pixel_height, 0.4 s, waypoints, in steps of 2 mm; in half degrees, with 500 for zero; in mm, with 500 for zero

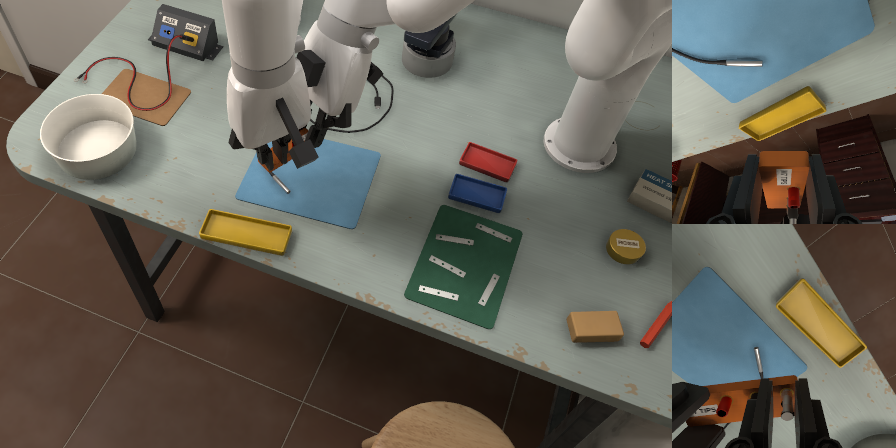R -79 691 594, 0 100 0, -85 0 -52, 14. L -31 707 652, -32 91 -27, 64 0 -77, 29. Camera 1679, 1 83 56, 100 -1 0

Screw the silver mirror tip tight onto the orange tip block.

R271147494500481500486 L307125486500500500471
